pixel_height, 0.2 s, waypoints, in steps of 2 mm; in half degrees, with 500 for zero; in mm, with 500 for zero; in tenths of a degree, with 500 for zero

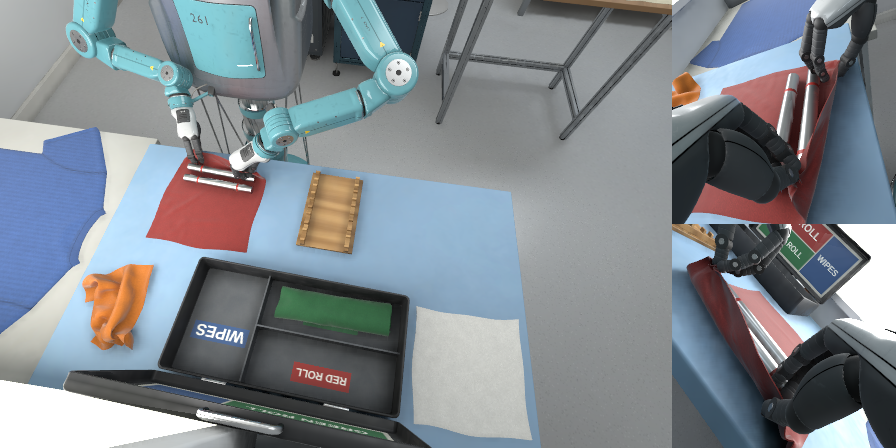R -374 811 642, 7 94 -33, 19 -34 -92, 11, tips 15 34 124, 21 61 126, 4 60 125. L -213 780 574, -3 97 25, 93 -7 37, 0, tips 14 -45 121, 20 -53 124, 3 -53 123. Base. Camera 1683, 3 89 46, 100 -3 0

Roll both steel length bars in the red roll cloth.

R197155436500500500503t500498500i500501500m500501500 Lt505477488i499517491m502507497 B500500500
